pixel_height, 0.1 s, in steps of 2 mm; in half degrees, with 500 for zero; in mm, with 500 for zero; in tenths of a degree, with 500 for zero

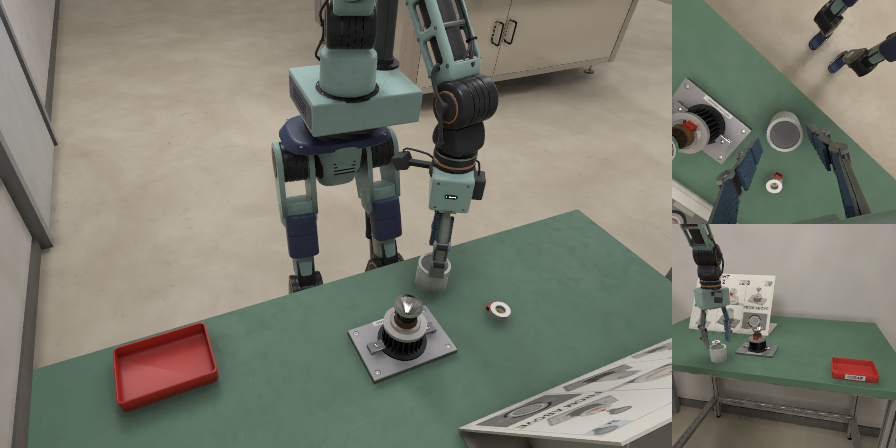R 193 567 599, 3 100 -2, 17 2 98, 72. Base. Camera 1506, 2 65 76, 100 -3 0

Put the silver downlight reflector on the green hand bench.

R437241488494529498497 B500500500
